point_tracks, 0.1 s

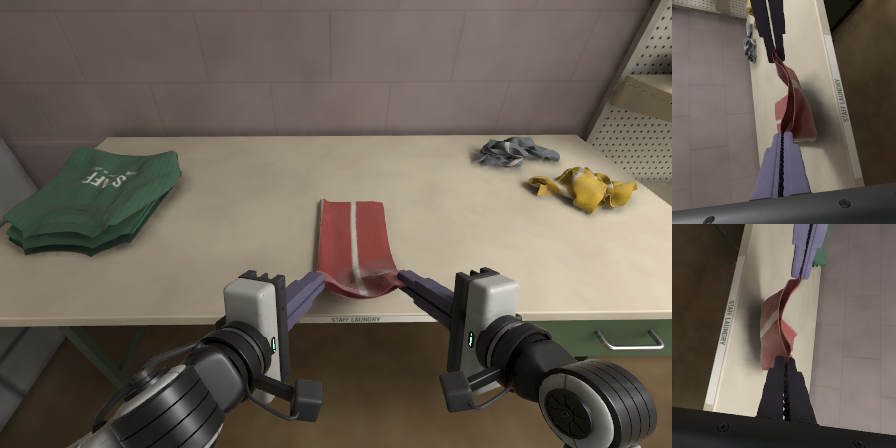R 109 87 496, -39 -23 89, 0 -97 -25, 3. L -33 87 481, 36 -24 90, 1 97 25, 2. Base. Head 0 40. Camera 1335, 0 -77 -64
0: (465.7, 319.5, 0.389)
1: (406.4, 287.3, 0.499)
2: (407.2, 273.4, 0.493)
10: (268.7, 324.2, 0.373)
11: (313.1, 288.8, 0.484)
12: (312.7, 275.0, 0.478)
base: (0.000, 0.000, 0.000)
head: (0.000, 0.698)

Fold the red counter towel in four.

0: (472.0, 304.8, 0.369)
1: (408.9, 282.8, 0.480)
2: (409.3, 266.8, 0.477)
10: (265.3, 308.6, 0.353)
11: (312.5, 283.3, 0.465)
12: (312.2, 267.1, 0.461)
head: (0.000, 0.697)
